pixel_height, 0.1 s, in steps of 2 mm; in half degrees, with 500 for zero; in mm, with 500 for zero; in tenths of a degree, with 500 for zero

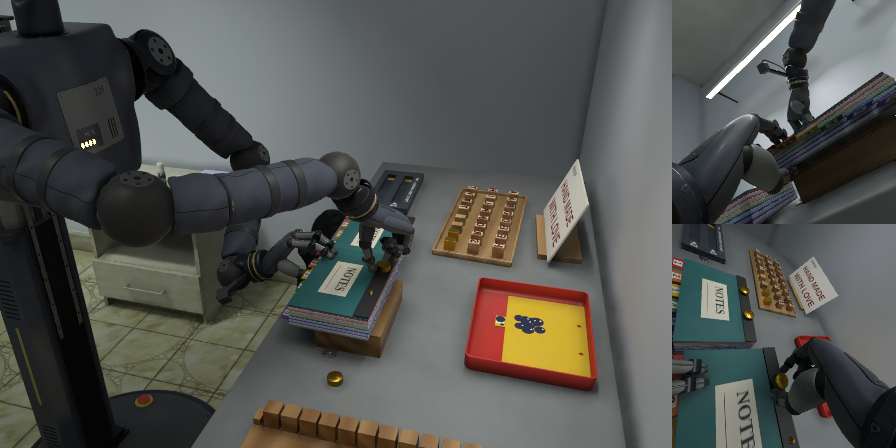R 75 543 925, -1 100 0, 85 0 53, 16, tips 15 25 124, 15 68 125, 7 44 71, -10 40 62, -21 39 57. L -25 585 989, 93 19 -30, -18 98 6, 35, tips 16 -23 124, 24 -73 125, 7 -73 124, -10 -43 56, -22 -42 51. Base. Camera 1433, -1 45 89, 100 2 0

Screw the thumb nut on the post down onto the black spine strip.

R382261445501463500501t500500500i500500500m499500502r500500501l500500502 L327264424500500501485t506450472i497526492m499522492r500500500l501501501 B500500500
